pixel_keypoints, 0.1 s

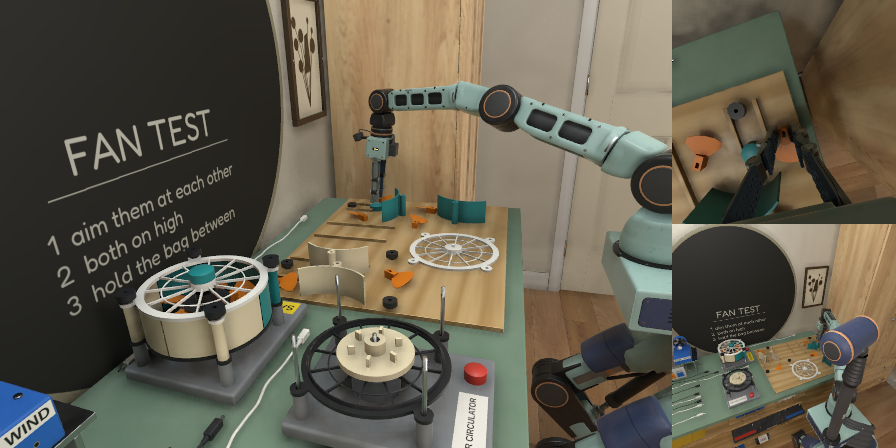R 126 -90 1351, -3 92 39, 39 -35 85, 26. Base. Camera 442, -6 -93 -36

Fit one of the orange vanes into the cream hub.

R542398499539456508541453491 B500500500
